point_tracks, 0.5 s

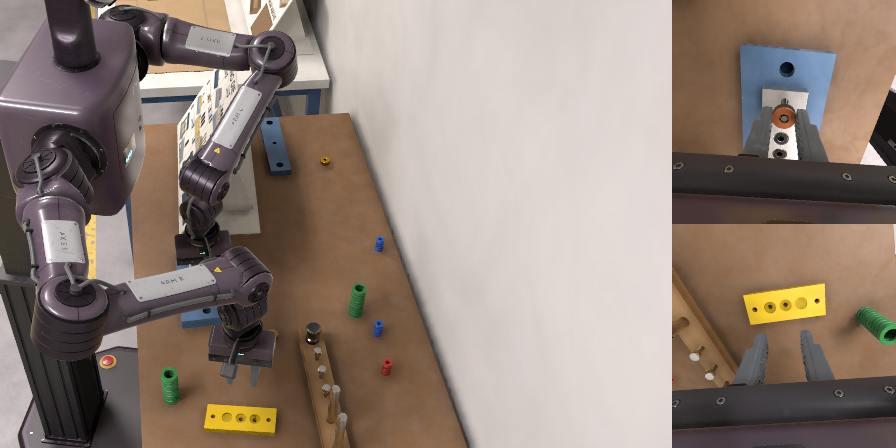R -171 280 1477, -8 70 71, -99 -11 0, 32. L -279 116 1721, -8 71 70, -98 9 -20, 23. Base. Camera 1401, 8 -71 -70
0: (241.3, 336.8, 1.392)
1: (255.4, 378.2, 1.477)
2: (227.0, 375.0, 1.477)
10: (201.8, 238.6, 1.637)
11: (193.5, 278.7, 1.717)
12: (213.7, 276.7, 1.725)
base: (0.000, 0.000, 0.000)

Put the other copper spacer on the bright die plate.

0: (241.2, 337.0, 1.393)
1: (255.3, 378.4, 1.477)
2: (226.9, 375.2, 1.477)
10: (201.9, 243.2, 1.646)
11: (199.0, 282.4, 1.729)
12: (208.4, 281.4, 1.733)
